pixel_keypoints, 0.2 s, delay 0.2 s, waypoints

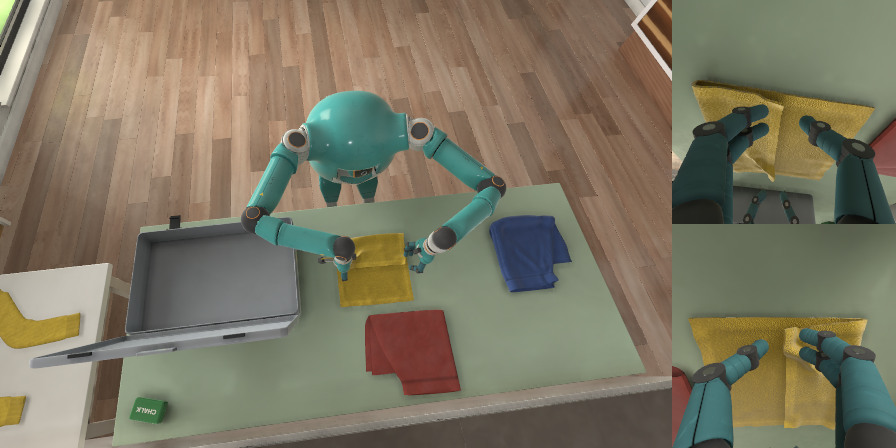R 22 159 1247, 0 36 93, -15 -92 36, 34, tips 0 -26 146, 12 25 147, -12 25 147. L 279 135 1260, -26 39 89, 16 92 -36, 34, tips 0 26 146, 12 -25 147, -12 -25 147. Base. Camera 1269, 0 -42 -91

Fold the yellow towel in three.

R510572480510593482507567484t500500500i500500500m500499500 L581555478573581481570560483t500500500i500500500m500500500 B500500500
